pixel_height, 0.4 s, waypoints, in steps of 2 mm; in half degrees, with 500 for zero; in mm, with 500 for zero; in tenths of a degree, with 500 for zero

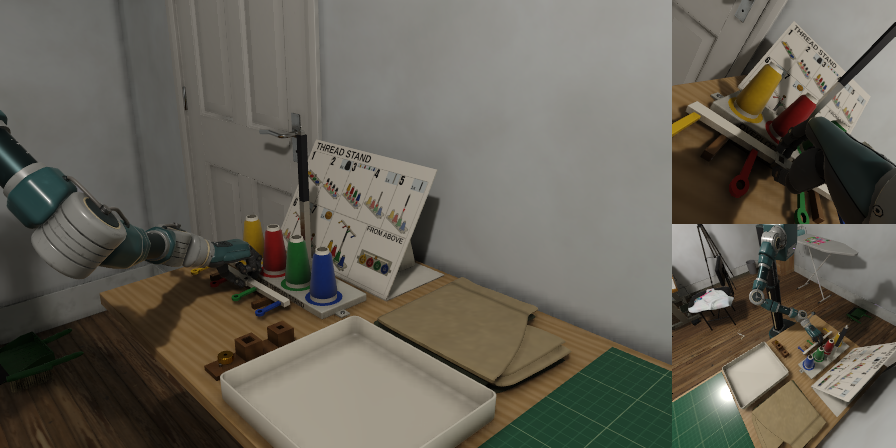R -214 576 1197, 31 91 27, 69 -41 60, 18, tips 15 31 124, 23 63 125, 7 64 124, -10 40 61, -21 40 55. Base. Camera 1384, -1 35 94, 100 2 0

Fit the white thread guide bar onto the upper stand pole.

R243258428499500501485t503527489i498486495m499488495r500501496l500500498 B500500500
